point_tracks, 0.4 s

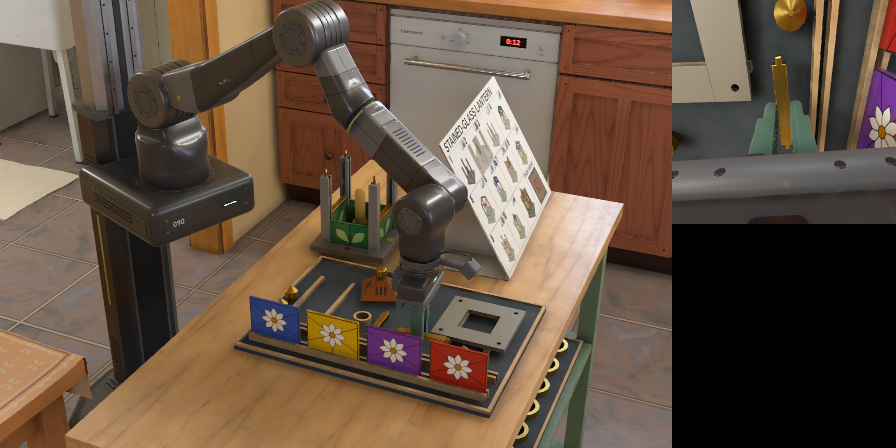R 141 182 1645, 2 89 46, -38 43 -82, 11. Base. Camera 958, -1 -89 -46
0: (419.9, 268.9, 1.590)
1: (421.2, 325.4, 1.657)
2: (415.5, 335.0, 1.632)
base: (0.000, 0.000, 0.000)

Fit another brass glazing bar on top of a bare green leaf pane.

0: (398.9, 217.0, 1.648)
1: (399.9, 275.1, 1.712)
2: (396.0, 280.6, 1.695)
